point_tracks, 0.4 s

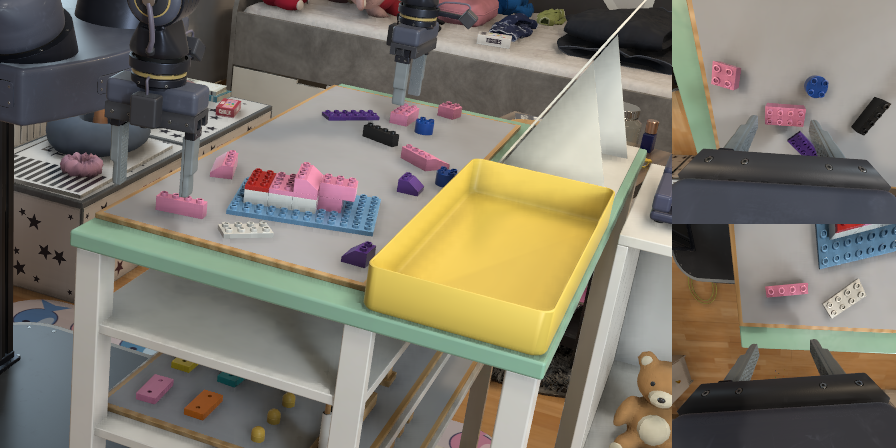R -219 -53 1339, -12 92 37, 97 19 -18, 74. L 122 -226 1932, -12 92 37, -38 30 -87, 74. Base. Camera 545, 12 -92 -37
0: (157.7, 81.1, 1.294)
1: (115.4, 171.0, 1.347)
2: (188.8, 185.6, 1.330)
10: (416.0, 23.1, 1.888)
11: (396.8, 97.2, 1.891)
12: (414.7, 86.7, 1.972)
base: (0.000, 0.000, 0.000)

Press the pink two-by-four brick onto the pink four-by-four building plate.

0: (157.8, 80.8, 1.294)
1: (115.5, 170.8, 1.347)
2: (188.8, 185.4, 1.331)
10: (415.4, 34.1, 1.893)
11: (396.5, 108.1, 1.896)
12: (413.9, 97.0, 1.978)
